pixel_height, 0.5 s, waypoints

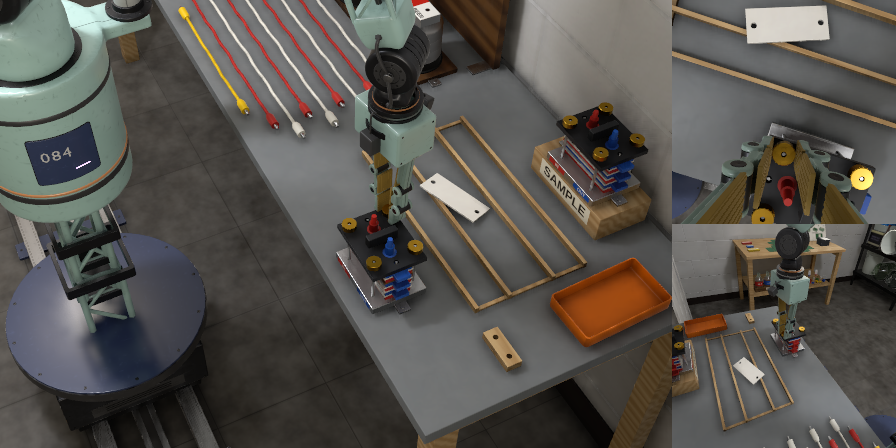R 88 1301 1180, 0 100 0, 59 0 -81, 28. Base. Camera 1428, -1 75 66, 100 1 0

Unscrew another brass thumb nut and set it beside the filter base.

R381204128500501500501
